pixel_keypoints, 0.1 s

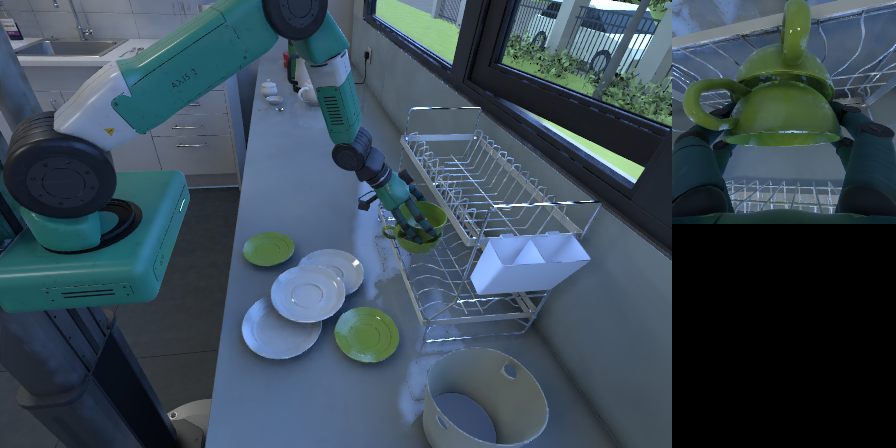R 205 -11 848, 68 60 43, 4 -61 79, 96, tips 19 -57 148, 18 54 147, -18 59 147, -18 -61 146. Camera 648, 4 -79 -61

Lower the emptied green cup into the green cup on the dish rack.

R553445500587516496580470503t500497500i500503500m500503500r500497500
